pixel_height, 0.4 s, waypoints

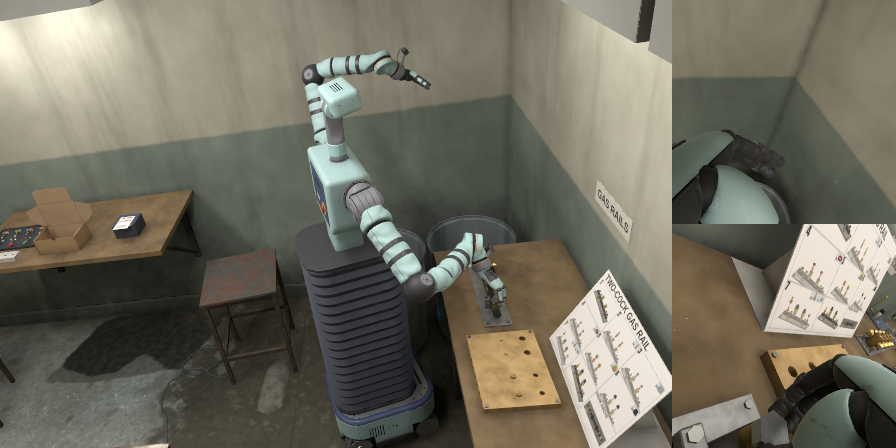R 343 1229 1365, 0 100 0, 45 0 -89, 21, tips 12 21 105, 18 55 105, 3 54 105. L 245 690 2018, 76 53 -37, -20 -36 -91, 81, tips 13 10 103, 18 -89 104, 3 -89 105. Base. Camera 1287, -8 53 85, 99 16 0

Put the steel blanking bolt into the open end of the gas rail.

R495299058500469500509t500495500i500506500m500507500 L426084597 B500500500
